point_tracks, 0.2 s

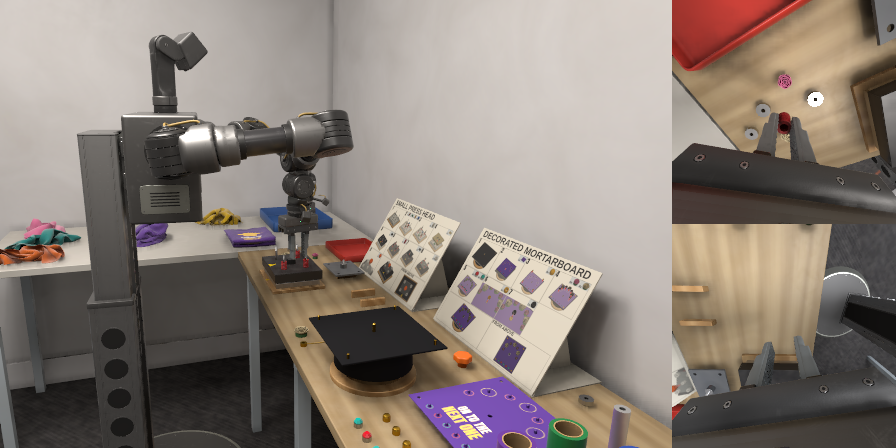R -112 90 1531, -1 97 23, -84 12 -53, 29. L -123 40 2031, 0 97 24, -35 22 -91, 17. Base. Camera 611, 1 -97 -23
0: (297.2, 214.0, 1.503)
1: (304.5, 251.9, 1.544)
2: (290.3, 254.3, 1.518)
10: (303.6, 203.3, 2.003)
11: (302.0, 234.1, 2.015)
12: (305.8, 231.9, 2.048)
base: (0.000, 0.000, 0.000)

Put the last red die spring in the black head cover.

0: (297.2, 214.0, 1.503)
1: (304.6, 252.0, 1.544)
2: (290.4, 254.4, 1.518)
10: (296.2, 200.1, 1.934)
11: (294.8, 231.7, 1.948)
12: (298.0, 230.0, 1.975)
